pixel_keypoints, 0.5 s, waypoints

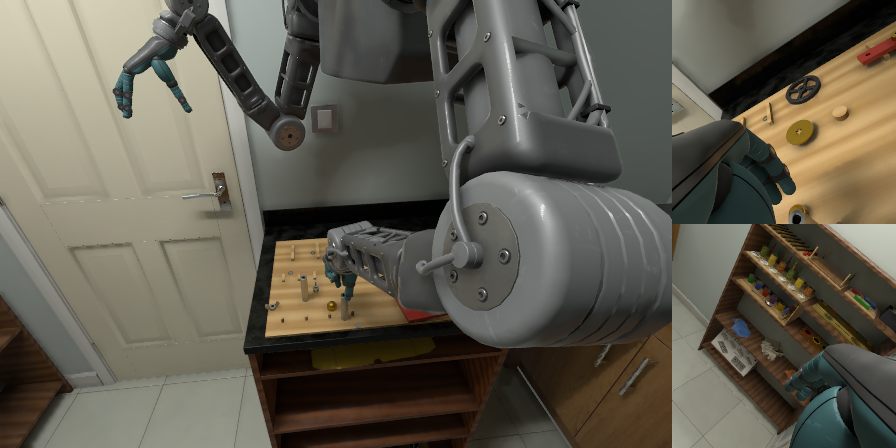R -382 -245 663, 2 86 52, -94 20 -29, 96, tips 15 -12 123, 21 106 124, 4 106 125, -13 107 122. L 20 150 718, 3 86 51, 27 49 -83, 32, tips 15 -23 125, 23 -70 125, 6 -70 125, -10 -40 66. Base. Camera 1465, -2 -86 -51

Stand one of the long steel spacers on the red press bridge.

R303232500 L507545520510613530505599506t501486498i500509500m500511500r500500499
